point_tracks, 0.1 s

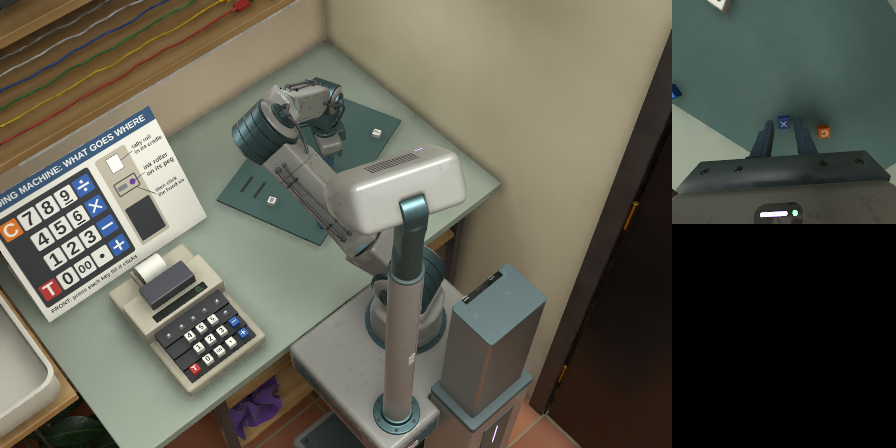R -22 -150 2088, 2 57 82, -30 -78 54, 29. Base. Camera 1674, -3 -57 -82
0: (323.9, 126.8, 1.989)
1: (328.7, 167.5, 2.074)
2: (322.7, 152.4, 2.101)
base: (0.000, 0.000, 0.000)

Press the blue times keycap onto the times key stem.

0: (324.5, 129.8, 1.997)
1: (329.3, 170.2, 2.083)
2: (323.2, 155.1, 2.109)
